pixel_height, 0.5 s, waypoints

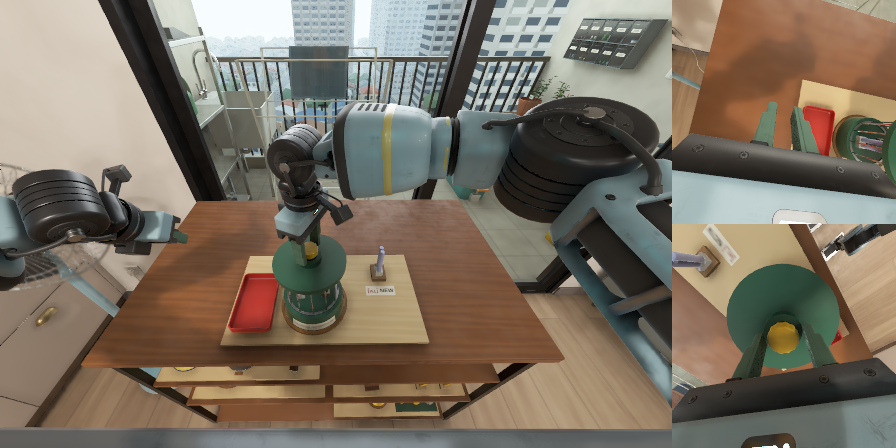R -57 366 331, 0 100 -1, -40 -1 -92, 50. L -336 352 350, -1 82 57, 100 1 0, 20. Base. Camera 589, 0 67 75, 100 0 0

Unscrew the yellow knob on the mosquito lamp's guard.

R308248223501633498500 L174237237 B500500500
